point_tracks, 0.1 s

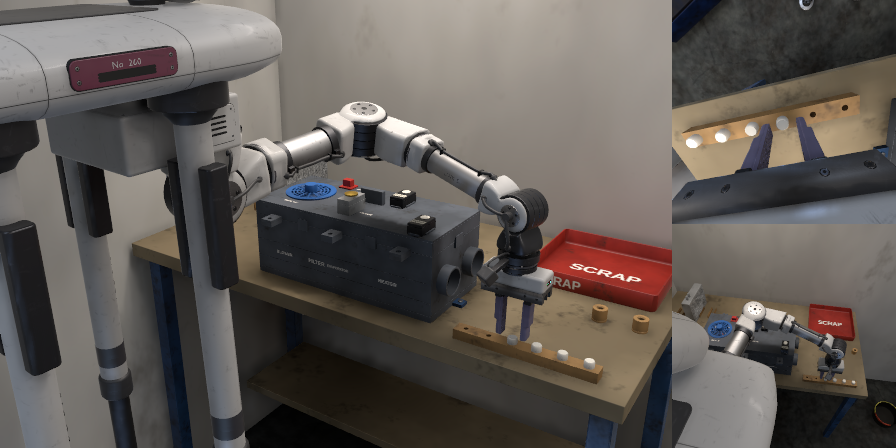R 312 186 1253, 2 93 37, -81 -20 55, 34. Base. Camera 670, -2 -93 -37
0: (516.7, 266.6, 1.208)
1: (526.4, 332.7, 1.238)
2: (497.4, 323.9, 1.268)
base: (0.000, 0.000, 0.000)

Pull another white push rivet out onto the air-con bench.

0: (511.9, 246.7, 1.212)
1: (521.5, 313.1, 1.241)
2: (492.7, 304.8, 1.271)
